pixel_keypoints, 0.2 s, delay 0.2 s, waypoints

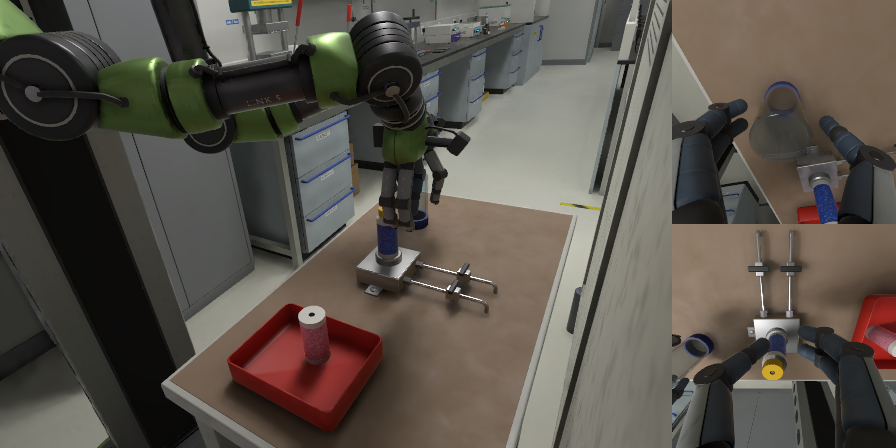R 106 -16 602, 10 88 47, -47 46 -76, 30, tips 0 -24 145, 12 23 147, -12 23 147. L 159 -69 805, 9 88 47, 61 32 -73, 79, tips 0 49 145, 12 -47 146, -12 -48 146. Camera 410, -9 -88 -47

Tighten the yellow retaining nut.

R573358532579464525569483532t500501501i500499500m500499499 L578359500598458498559437503t500500500i500500500m500500500
